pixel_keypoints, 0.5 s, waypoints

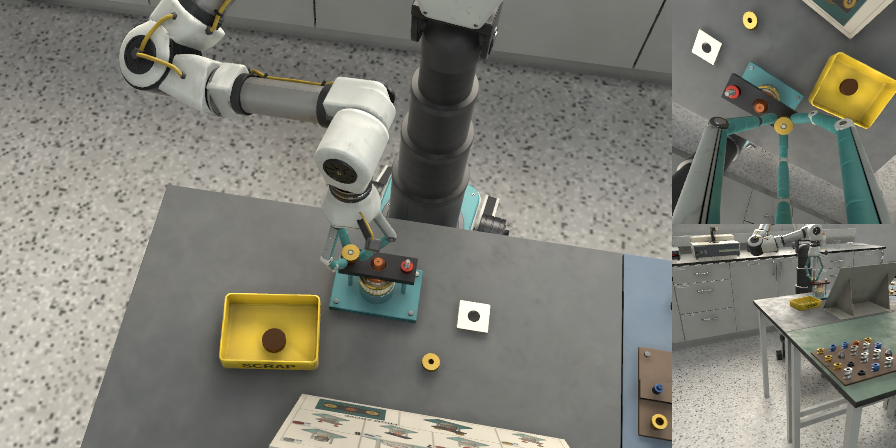R 23 47 1294, 2 49 87, -99 -11 8, 24, tips 0 -18 199, 15 10 199, -17 9 199. Base. Camera 2065, -1 -49 -87

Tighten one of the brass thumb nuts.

R514486500528531506498552495t500493500i507504500m494503500 B500500500
